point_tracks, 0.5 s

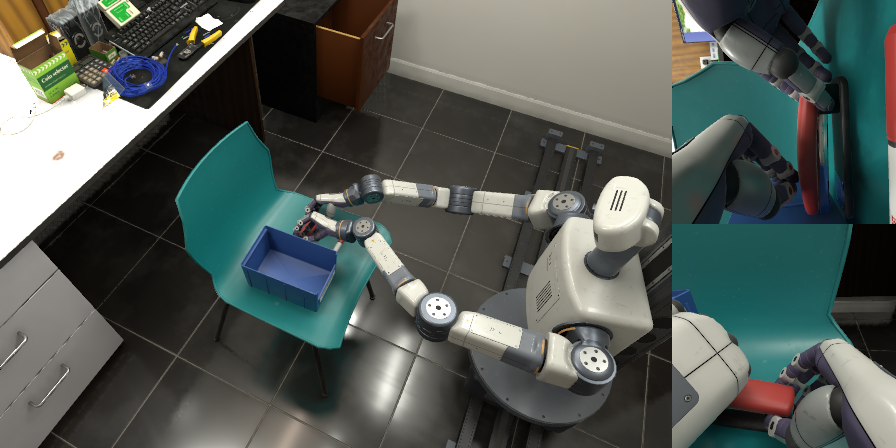R -73 -2 1491, -49 83 27, -82 -54 20, 25, tips 15 27 124, 21 68 126, 4 66 125, -12 58 120, -27 62 109. L -110 41 1416, -81 52 27, 43 84 -33, 0, tips 12 -39 123, 21 -47 124, 4 -50 125, -12 -51 122, -28 -53 109. Base. Camera 1692, 2 -59 -81
0: (330.3, 191.1, 1.458)
1: (318.1, 226.1, 1.486)
2: (307.0, 218.7, 1.495)
3: (0.015, 0.027, 0.124)
4: (0.021, 0.068, 0.126)
5: (0.004, 0.066, 0.125)
6: (-0.012, 0.058, 0.120)
7: (-0.027, 0.062, 0.109)
10: (330.8, 215.9, 1.384)
11: (300.8, 239.1, 1.413)
12: (298.1, 233.6, 1.419)
13: (0.012, -0.039, 0.123)
14: (0.021, -0.047, 0.124)
15: (0.004, -0.050, 0.125)
16: (-0.012, -0.051, 0.122)
17: (-0.028, -0.053, 0.109)
base: (0.000, 0.000, 0.000)

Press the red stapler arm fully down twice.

0: (330.1, 191.3, 1.461)
1: (315.9, 225.1, 1.489)
2: (308.6, 220.2, 1.495)
3: (0.016, 0.053, 0.115)
4: (0.020, 0.048, 0.119)
5: (0.004, 0.056, 0.121)
6: (-0.013, 0.057, 0.120)
7: (-0.028, 0.062, 0.109)
10: (330.8, 208.7, 1.357)
11: (300.7, 232.9, 1.387)
12: (297.9, 227.2, 1.394)
13: (0.013, -0.042, 0.122)
14: (0.022, -0.051, 0.125)
15: (0.004, -0.049, 0.124)
